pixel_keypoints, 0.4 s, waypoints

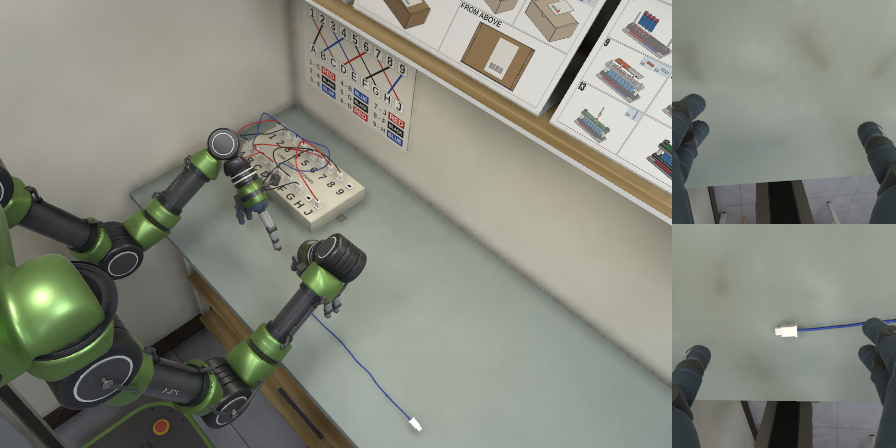R -52 144 1373, -8 57 82, 62 67 -40, 122, tips 0 -70 146, 12 69 147, -12 69 146. L -184 16 1484, 9 73 68, 64 48 -60, 122, tips 0 70 145, 12 -69 147, -12 -69 147. Base. Camera 1218, 0 -65 -76

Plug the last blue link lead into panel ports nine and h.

R480554500459563499496627501i500499500m500500500 L415453500441529501409489498i500500500m500500500 B486381501
